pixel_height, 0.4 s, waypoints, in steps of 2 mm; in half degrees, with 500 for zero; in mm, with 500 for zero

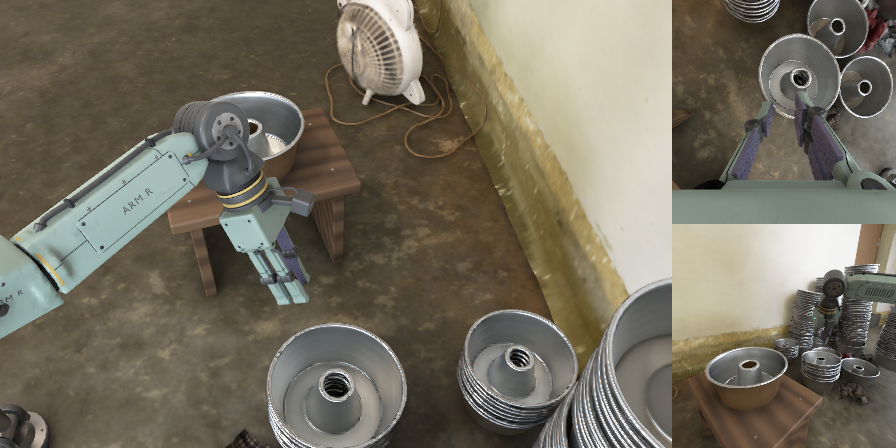R -56 668 510, 37 90 -22, -27 -13 -95, 28. Camera 960, 0 73 68, 100 0 0

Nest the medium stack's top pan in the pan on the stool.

R325364113487501515500
